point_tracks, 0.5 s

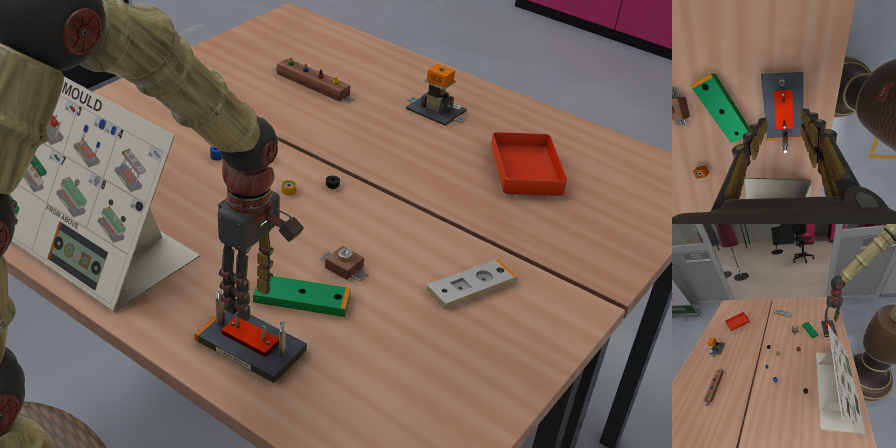R -135 109 1469, -4 80 60, -55 48 -68, 55. Base. Camera 1100, 5 -79 -61
0: (248.5, 231.8, 1.397)
1: (263.7, 279.9, 1.494)
2: (234.6, 305.1, 1.444)
base: (0.000, 0.000, 0.000)

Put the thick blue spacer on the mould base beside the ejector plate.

0: (249.3, 218.4, 1.384)
1: (264.2, 268.0, 1.481)
2: (234.9, 292.9, 1.430)
